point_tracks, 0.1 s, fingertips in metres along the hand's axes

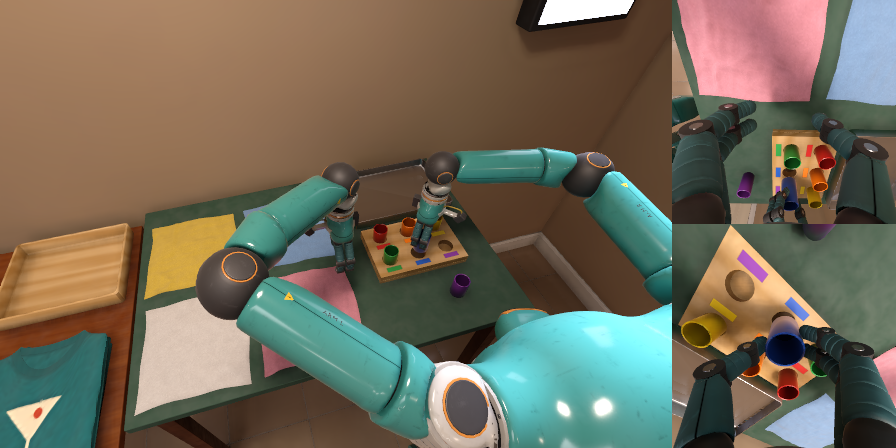R 232 33 940, 2 66 75, -48 67 -57, 33, tips 0 -25 145, 12 24 147, -12 24 146. L 7 72 851, 0 65 76, -26 -73 63, 61, tips 0 40 146, 12 -38 147, -12 -39 147. Base. Camera 1685, -1 -66 -75
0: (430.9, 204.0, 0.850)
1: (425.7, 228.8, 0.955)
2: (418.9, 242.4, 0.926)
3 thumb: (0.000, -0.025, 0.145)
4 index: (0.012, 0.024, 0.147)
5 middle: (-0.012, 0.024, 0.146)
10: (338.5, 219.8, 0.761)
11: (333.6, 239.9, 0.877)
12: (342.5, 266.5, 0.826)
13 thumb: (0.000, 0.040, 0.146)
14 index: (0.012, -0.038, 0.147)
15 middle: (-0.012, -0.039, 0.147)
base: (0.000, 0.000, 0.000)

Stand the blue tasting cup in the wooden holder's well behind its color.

0: (429.7, 208.8, 0.863)
1: (423.7, 234.5, 0.964)
2: (418.9, 244.3, 0.942)
3 thumb: (0.000, -0.016, 0.143)
4 index: (0.012, 0.018, 0.145)
5 middle: (-0.012, 0.019, 0.145)
10: (338.5, 219.8, 0.761)
11: (333.5, 239.9, 0.877)
12: (342.5, 266.6, 0.825)
13 thumb: (0.000, 0.040, 0.145)
14 index: (0.012, -0.039, 0.147)
